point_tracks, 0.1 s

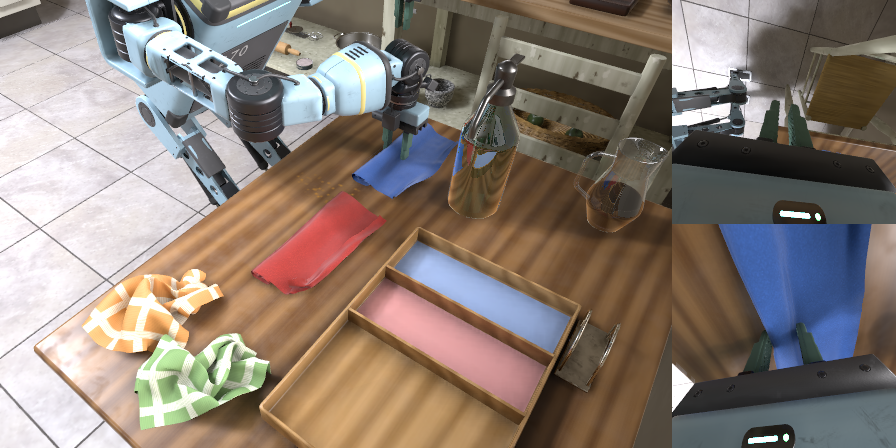R 134 -165 1109, 0 71 70, 79 43 -44, 35. L 173 -520 1290, 1 70 71, 79 43 -43, 14. Base. Camera 1446, 0 -71 -71
0: (400.1, 101.2, 1.025)
1: (384.8, 144.5, 1.121)
2: (405.5, 153.5, 1.097)
10: (406.0, -26.7, 1.205)
11: (407.1, 24.0, 1.283)
12: (396.0, 20.6, 1.298)
base: (0.000, 0.000, 0.000)

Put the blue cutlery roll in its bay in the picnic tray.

0: (400.0, 101.2, 1.025)
1: (386.3, 145.1, 1.119)
2: (403.9, 152.8, 1.098)
